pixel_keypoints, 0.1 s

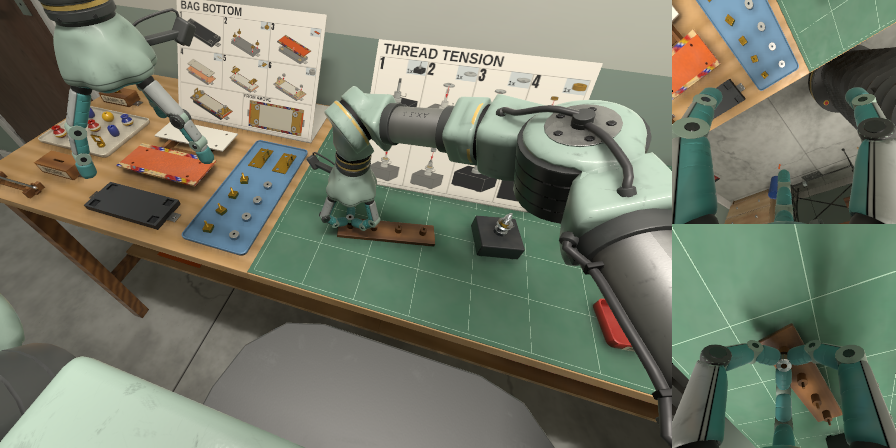R 29 -4 660, 0 64 77, 92 -31 25, 11, tips 0 -13 132, 11 7 132, -12 6 132. L -248 -111 431, 0 64 77, 95 25 -21, 142, tips 0 82 147, 71 -41 147, -71 -41 147. Base. Camera 1332, 0 -64 -77

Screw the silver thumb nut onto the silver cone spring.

R519419470511489476520484472t500504498i493496496m506497496 L267235500 B500500500
